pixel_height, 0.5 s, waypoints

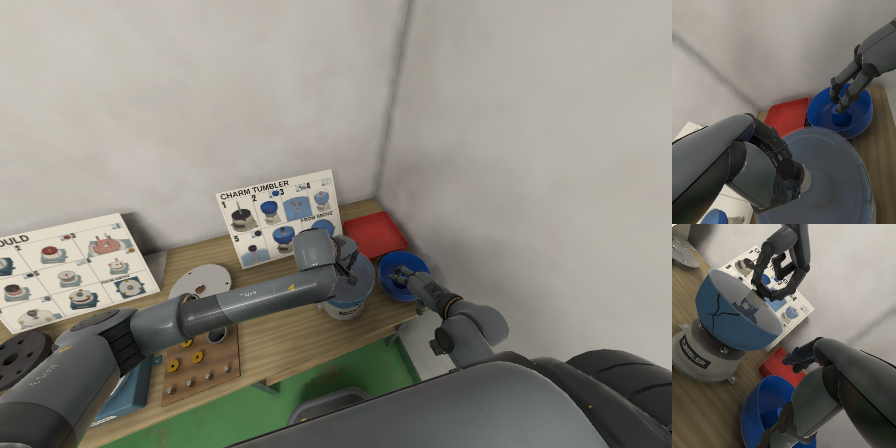R 206 616 280, -7 94 33, -50 -32 81, 96, tips 17 -13 122, 29 106 123, 6 107 125, -13 40 67. L 25 551 328, 0 100 -2, -52 -1 -85, 24, tips 18 -28 123, 26 -69 124, 6 -68 124, -14 -43 56. Base. Head -14 49. Camera 770, 0 75 66, 100 0 0

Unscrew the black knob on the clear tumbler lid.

R407292153t500500500i500500500r500499500 L345265218501395502485t501476492i499513497m500510497r500500500 B500500500
